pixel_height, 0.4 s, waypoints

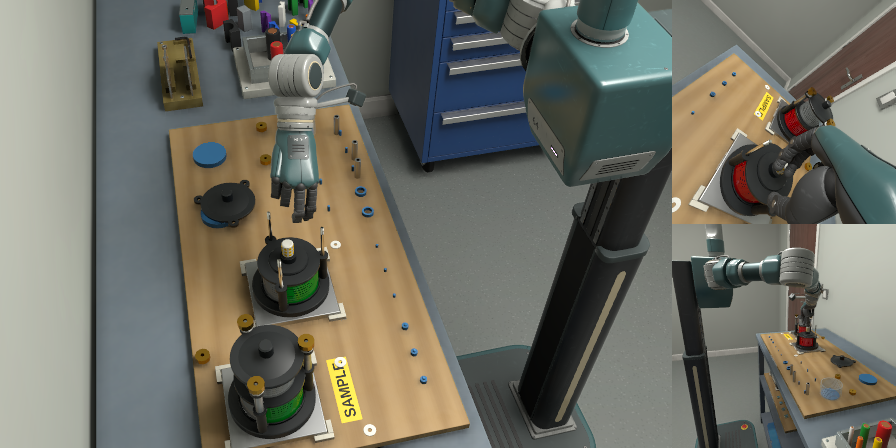R -64 904 889, -13 99 -2, 12 -1 -99, 24, tips 15 27 124, 24 66 125, 6 66 125, -10 41 65, -21 39 59. Base. Camera 1088, 0 73 68, 100 0 0

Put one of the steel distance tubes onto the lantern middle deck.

R332173137500526492501t500500500i500500500m500500500r500500501l501500500 B500500500
